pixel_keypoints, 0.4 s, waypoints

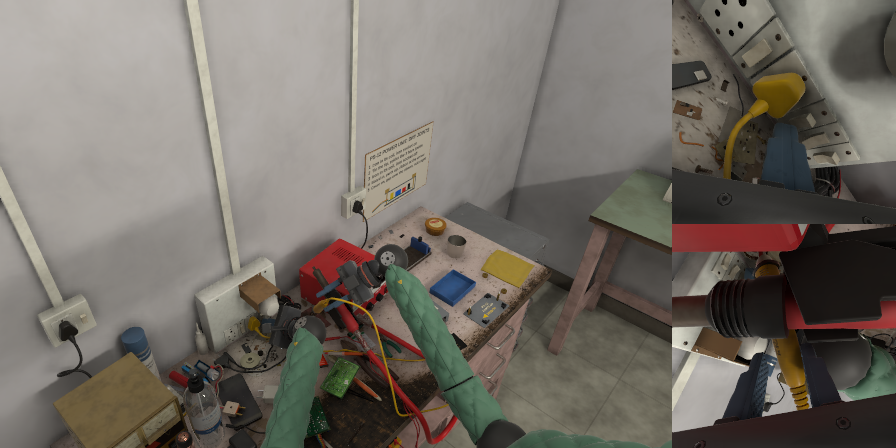R -30 207 1297, -83 53 16, 48 84 -25, 32. L -203 289 1414, -65 3 76, 27 -93 26, 0. Base. Camera 1095, 0 -81 -59

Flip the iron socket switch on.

R525579501484602500492624501 L456656497433640498430655496 B499500501
